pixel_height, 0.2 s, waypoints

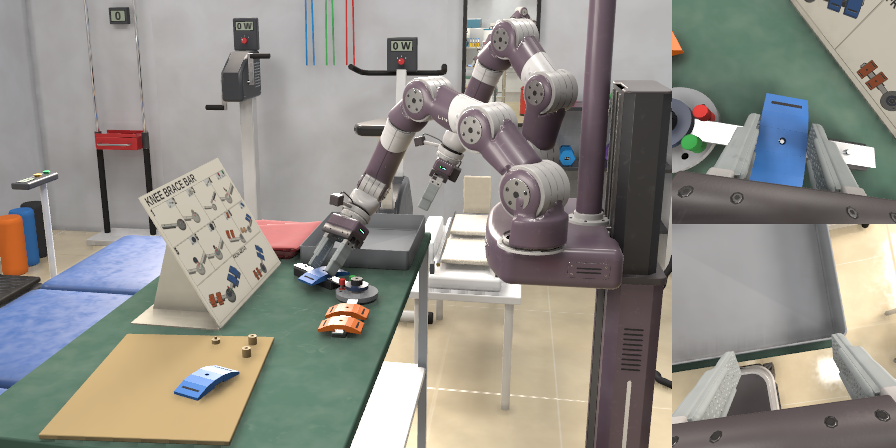R 232 501 2061, -41 91 10, 22 0 98, 94. L -39 567 1717, -54 73 -43, -63 -1 78, 49. Base. Camera 614, 0 26 96, 100 2 0

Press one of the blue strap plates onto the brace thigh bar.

R426199113 L323266045499500500492 B500500500
